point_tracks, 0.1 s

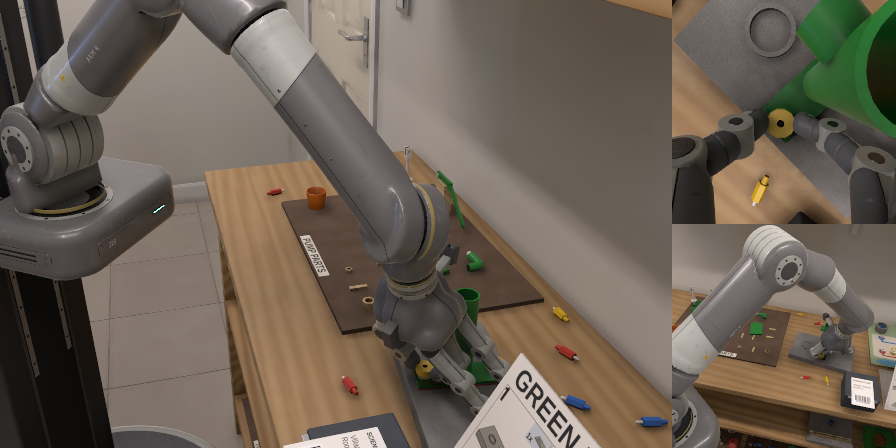R 124 193 967, 18 70 69, 78 32 -53, 19, tips 0 -25 175, 30 114 166, 0 17 176, -30 116 164. Camera 675, 0 -89 -46
0: (416.5, 309.8, 0.884)
1: (413.3, 357.7, 0.977)
2: (437.6, 370.0, 0.956)
3: (0.000, -0.025, 0.175)
4: (0.030, 0.114, 0.166)
5: (0.000, 0.017, 0.176)
6: (-0.030, 0.116, 0.164)

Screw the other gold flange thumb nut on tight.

0: (403.0, 303.4, 0.897)
1: (418.6, 357.6, 0.978)
2: (428.3, 368.7, 0.959)
3: (0.000, -0.023, 0.175)
4: (0.030, 0.120, 0.162)
5: (0.000, 0.016, 0.176)
6: (-0.030, 0.120, 0.161)
